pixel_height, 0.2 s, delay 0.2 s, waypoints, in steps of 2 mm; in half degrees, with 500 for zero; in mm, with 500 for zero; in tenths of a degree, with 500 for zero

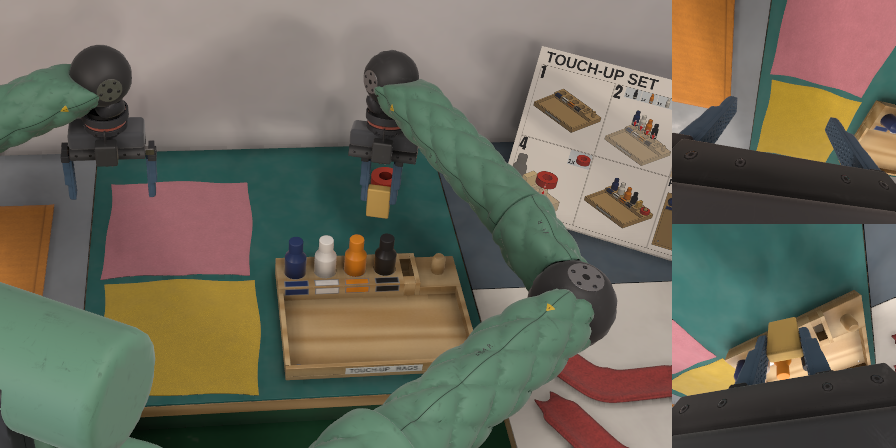R 128 1182 1460, -3 98 -21, 99 -1 -16, 37. L -297 1110 1360, 0 100 0, 99 0 11, 110. Base. Camera 2127, 3 65 76, 100 -5 0

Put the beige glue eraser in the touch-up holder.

R386194479500534500491 L112188509500500500500 B500500501
